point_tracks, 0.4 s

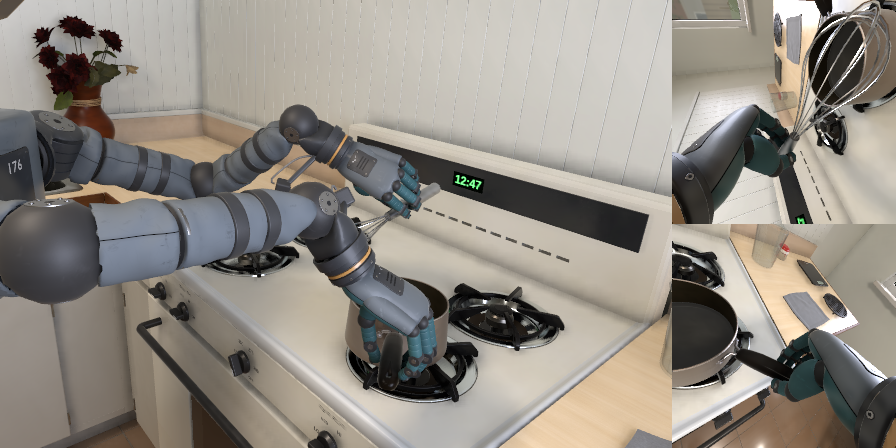R 71 165 662, -4 90 44, 98 11 -15, 24, tips 15 25 125, 21 65 126, 4 63 126, -12 63 122, -28 62 109. L 111 -27 896, 58 44 68, -62 -30 72, 14, tips 16 -29 124, 21 -57 126, 4 -60 125, -12 -52 122, -27 -53 109. Camera 1401, 5 -94 -35
0: (400.8, 272.8, 0.609)
1: (374.9, 352.3, 0.666)
2: (409.6, 357.4, 0.659)
3: (0.015, 0.025, 0.125)
4: (0.021, 0.065, 0.126)
5: (0.004, 0.063, 0.126)
6: (-0.012, 0.063, 0.122)
7: (-0.028, 0.062, 0.109)
10: (361.9, 171.0, 0.814)
11: (393.8, 204.1, 0.909)
12: (408.1, 209.8, 0.884)
13: (0.016, -0.029, 0.124)
14: (0.021, -0.057, 0.126)
15: (0.004, -0.060, 0.125)
16: (-0.012, -0.052, 0.122)
17: (-0.027, -0.053, 0.109)

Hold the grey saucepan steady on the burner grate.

0: (400.7, 272.9, 0.609)
1: (381.3, 353.3, 0.664)
2: (402.8, 356.5, 0.660)
3: (0.016, 0.042, 0.120)
4: (0.021, 0.054, 0.123)
5: (0.004, 0.060, 0.124)
6: (-0.012, 0.057, 0.122)
7: (-0.027, 0.060, 0.109)
10: (402.4, 181.2, 0.765)
11: (442.6, 206.0, 0.853)
12: (452.3, 209.8, 0.837)
13: (0.016, -0.045, 0.120)
14: (0.020, -0.047, 0.123)
15: (0.004, -0.056, 0.124)
17: (-0.028, -0.054, 0.109)
